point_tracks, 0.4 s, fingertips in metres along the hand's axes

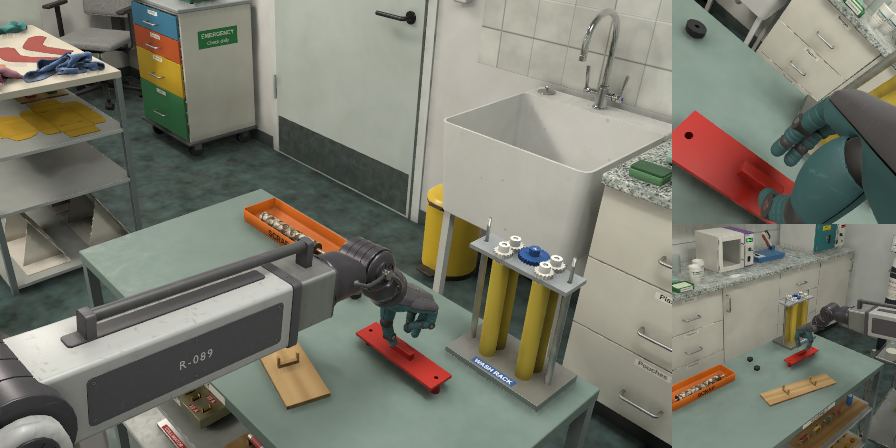R 117 192 1181, -1 87 50, 76 -32 57, 30, tips 15 25 122, 24 70 123, 7 70 123, -9 32 79, -18 32 70. Base. Camera 818, 2 -87 -49
0: (406.3, 276.1, 1.122)
1: (391.6, 338.8, 1.167)
2: (411.8, 327.1, 1.196)
3 thumb: (0.015, 0.025, 0.122)
4 index: (0.024, 0.070, 0.123)
5 middle: (0.007, 0.070, 0.123)
6 ring: (-0.009, 0.032, 0.079)
7 little: (-0.018, 0.032, 0.070)
base: (0.000, 0.000, 0.000)

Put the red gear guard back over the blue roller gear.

0: (405.8, 286.9, 1.133)
1: (391.3, 348.6, 1.179)
2: (411.4, 336.7, 1.208)
4 index: (0.024, 0.071, 0.123)
6 ring: (-0.009, 0.032, 0.078)
7 little: (-0.018, 0.033, 0.070)
